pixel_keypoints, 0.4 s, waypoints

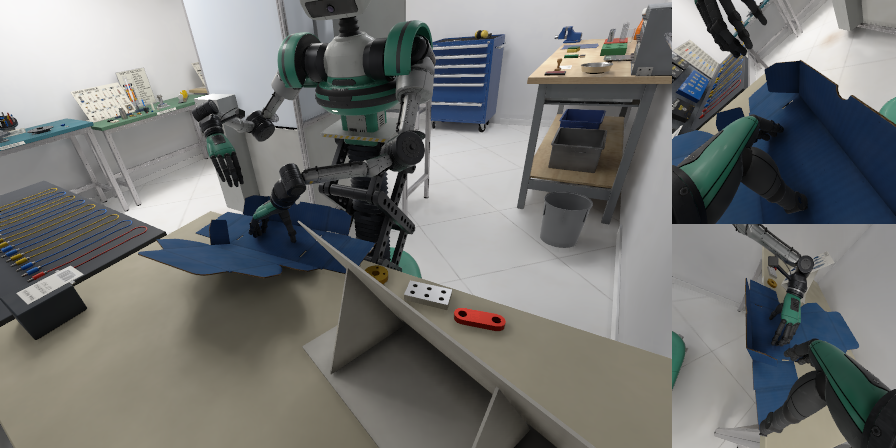R -321 -151 1100, 14 87 47, 47 36 -81, 96, tips 16 -13 123, 21 104 125, 4 107 125, -13 107 122, -28 104 102. L -170 31 1000, 9 85 52, 86 20 -48, 96, tips 15 10 122, 21 -106 124, 4 -106 125, -13 -107 122, -28 -104 102. Base. Camera 1333, -11 -85 -51

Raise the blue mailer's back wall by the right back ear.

R384380444389432440401444463t500518501i500486500m500484500r500485499l500492504 L431458494456519497424508494t498498500i500501500m501500501 B500500500
